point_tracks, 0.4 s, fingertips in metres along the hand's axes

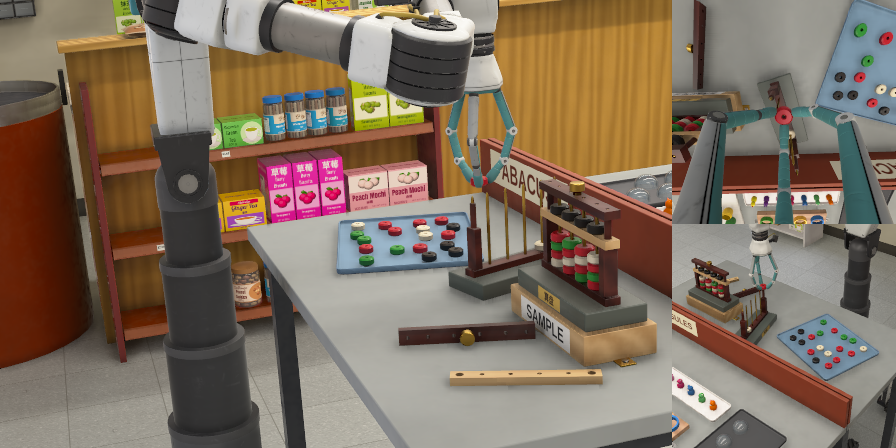R 238 -76 1761, 7 96 28, 28 -29 91, 21, tips 0 -19 199, 15 10 199, -12 7 199. Base. Camera 1468, -8 -96 -28
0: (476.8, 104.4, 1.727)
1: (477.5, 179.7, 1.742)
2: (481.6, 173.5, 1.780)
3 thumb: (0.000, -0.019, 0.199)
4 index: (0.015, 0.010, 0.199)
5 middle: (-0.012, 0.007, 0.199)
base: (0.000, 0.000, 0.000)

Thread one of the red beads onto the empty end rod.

0: (484.4, 107.1, 1.717)
1: (485.9, 181.7, 1.738)
2: (488.5, 177.7, 1.762)
3 thumb: (0.000, -0.007, 0.196)
4 index: (0.000, -0.001, 0.193)
5 middle: (0.001, 0.001, 0.194)
